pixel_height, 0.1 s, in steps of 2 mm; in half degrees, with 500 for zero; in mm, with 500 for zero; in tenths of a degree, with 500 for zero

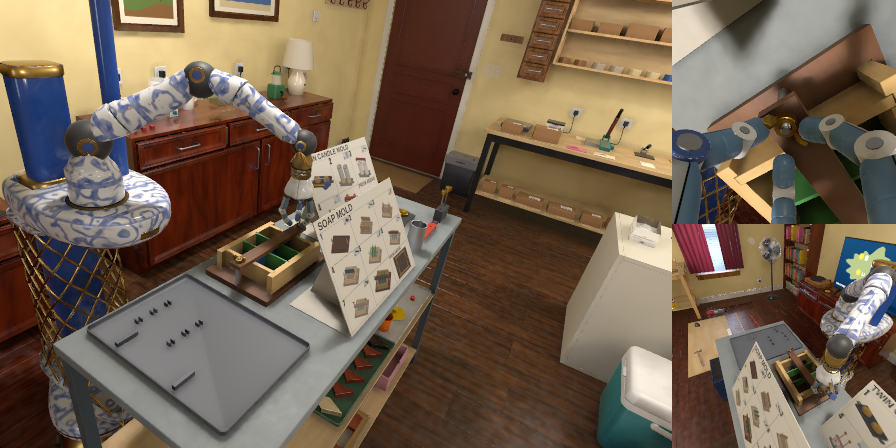R -43 603 1124, 1 100 0, -8 0 -100, 26, tips 0 -21 147, 19 11 147, -18 10 147. Base. Camera 1549, 6 47 88, 99 -13 0

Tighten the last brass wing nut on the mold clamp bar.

R296220473500518500501t500499501i500500500m500500500 B500500500
